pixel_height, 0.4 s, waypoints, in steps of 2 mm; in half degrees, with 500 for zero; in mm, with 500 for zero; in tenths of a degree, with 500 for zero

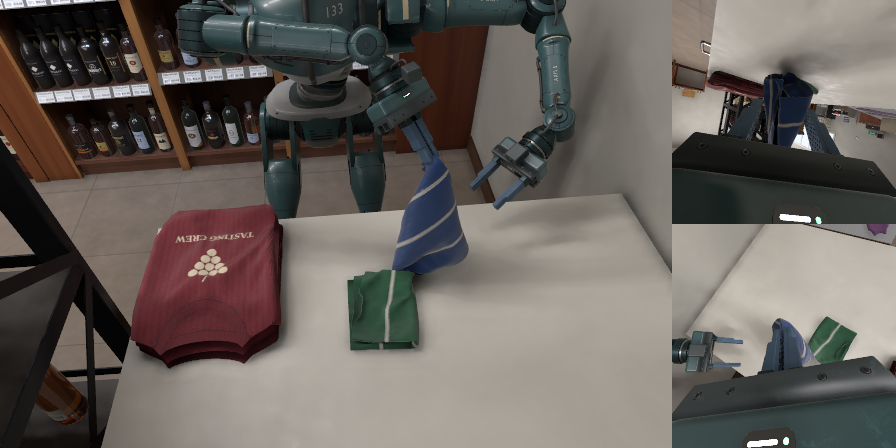R 127 560 671, 47 72 -52, -74 -1 -68, 3. L 276 755 766, -74 48 -47, 53 -1 -85, 60. Base. Camera 1678, -4 73 68, 100 6 0

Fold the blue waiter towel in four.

R452162556500509500497 L500197462500495499500 B500500500
